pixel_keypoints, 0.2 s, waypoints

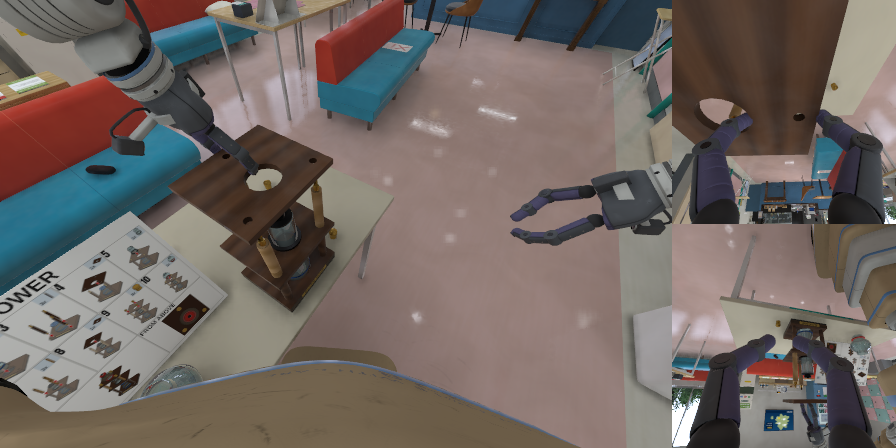R 326 -1 412, -53 30 79, -39 75 -54, 19, tips 0 -18 146, 0 18 147. L -177 -112 399, 19 32 93, -83 -46 32, 72, tips 0 45 146, 0 -44 146. Base. Head 4 54. Camera 635, 0 -59 -81

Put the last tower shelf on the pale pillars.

R783457504682487499683509506i500499500 L347334557387398534416423547t500475496i500538491 B500500500 E498496
